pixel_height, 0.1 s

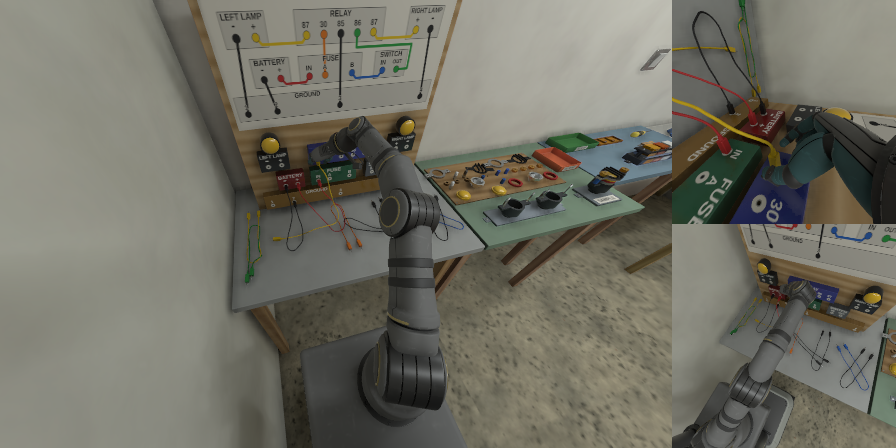R -61 445 688, -16 75 64, -97 0 -25, 22, tips 14 16 105, 13 64 106, 6 37 58. Base. Head -15 48. Camera 669, 0 74 67, 100 0 0

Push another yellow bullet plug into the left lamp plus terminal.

R317164236492509499509t499494500i501505500m499500504 B500500500 E500500
